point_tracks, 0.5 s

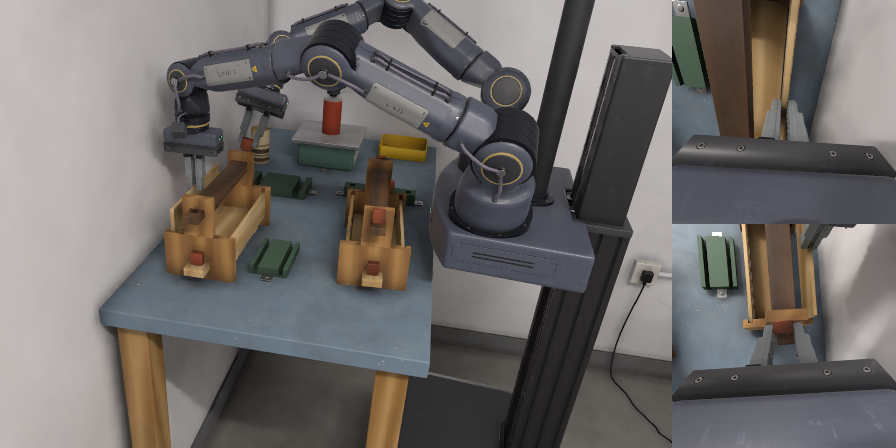R -200 -193 1332, -32 95 -3, -95 -32 2, 23. L -295 -85 1227, -6 89 45, -98 -13 12, 7. Base. Camera 647, 7 -89 -46
0: (264.7, 89.6, 1.336)
1: (256.7, 141.8, 1.332)
2: (239.0, 135.9, 1.333)
10: (192.1, 127.7, 1.173)
11: (188.9, 181.9, 1.228)
12: (201.3, 183.4, 1.225)
base: (0.000, 0.000, 0.000)

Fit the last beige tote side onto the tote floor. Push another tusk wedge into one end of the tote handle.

0: (251.6, 94.8, 1.345)
1: (247.6, 146.4, 1.340)
2: (239.2, 145.3, 1.342)
10: (193.1, 149.5, 1.192)
11: (191.4, 201.8, 1.248)
12: (200.5, 203.0, 1.246)
